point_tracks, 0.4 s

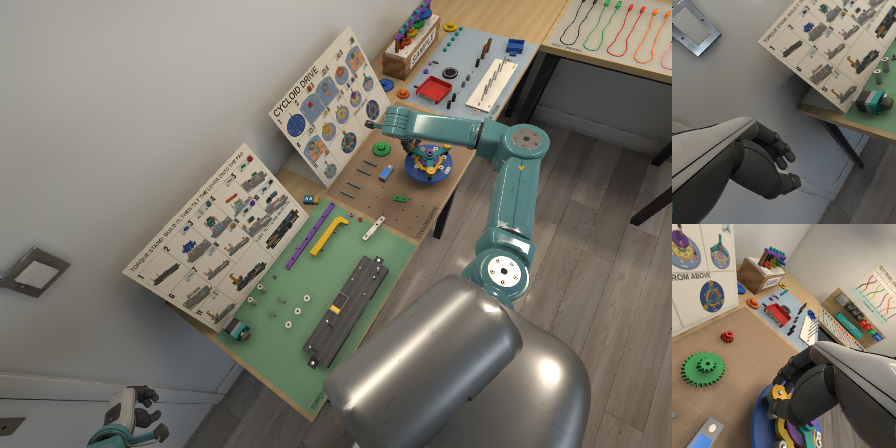R 227 -238 1040, 13 47 87, 62 -73 30, 15, tips 13 31 124, 24 61 125, 5 61 125. L -392 392 732, 13 47 87, 63 64 -45, 16, tips 15 -31 125, 24 -63 126, 7 -63 126. Base. Camera 916, -13 -47 -87
0: (412.5, 115.0, 0.935)
1: (406.4, 148.3, 1.035)
2: (412.9, 140.7, 1.046)
3: (0.013, 0.031, 0.124)
4: (0.024, 0.061, 0.125)
5: (0.005, 0.061, 0.125)
10: (112.4, 406.0, 0.628)
11: (154.9, 414.2, 0.724)
12: (148.3, 399.2, 0.741)
13: (0.015, -0.031, 0.125)
14: (0.024, -0.063, 0.126)
15: (0.007, -0.063, 0.126)
base: (0.000, 0.000, 0.000)

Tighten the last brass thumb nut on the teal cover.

0: (412.5, 115.0, 0.935)
1: (407.6, 146.5, 1.038)
2: (411.7, 142.4, 1.043)
3: (0.026, 0.062, 0.111)
4: (0.020, 0.044, 0.119)
5: (0.005, 0.047, 0.118)
10: (112.1, 406.0, 0.628)
11: (154.8, 414.2, 0.724)
12: (148.2, 399.2, 0.740)
